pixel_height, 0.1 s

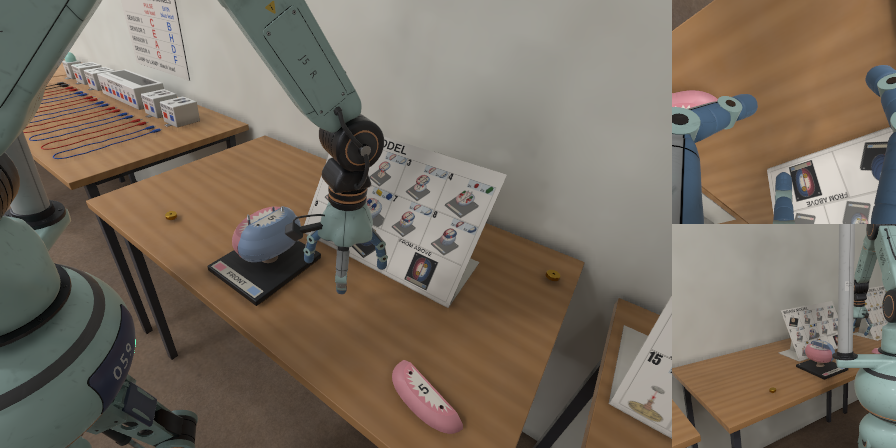R 31 452 481, 1 100 -3, 10 3 99, 111, tips 0 -33 146, 68 39 147, -68 39 147. Base. Camera 598, 2 58 81, 100 -4 0

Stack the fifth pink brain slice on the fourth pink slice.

R360294131501526499501t500500500i500500500m500500500 B500500500
